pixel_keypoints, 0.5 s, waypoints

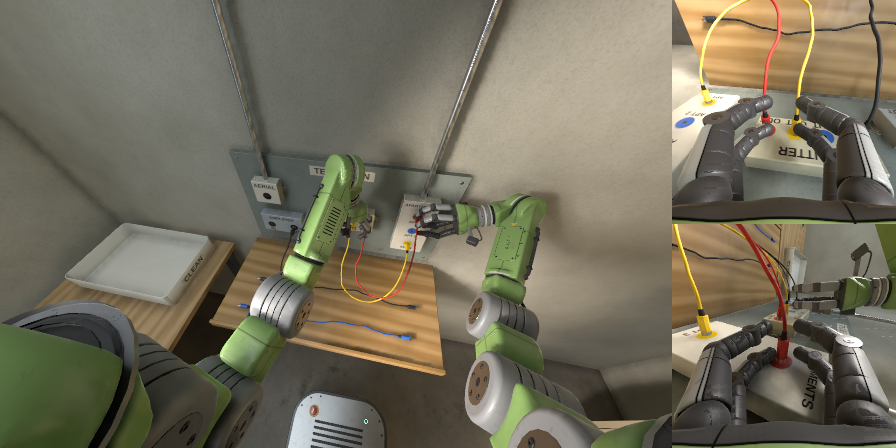R 256 0 679, -91 14 39, -39 -57 -72, 22, tips 19 -20 146, 18 18 147, -18 19 147, -18 -18 146. L 59 21 713, 16 55 82, -97 -6 23, 24, tips 18 20 146, 18 -20 146, -18 -20 146, -18 20 147. Base. Head 9 48. Camera 828, 0 -67 -74

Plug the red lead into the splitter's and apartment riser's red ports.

R628490498585505503583491493t500500500i500502500m500501500r500494501 L463487481466520480476516496t500500500i500500500m500500500r500500500 B500500500 E501499
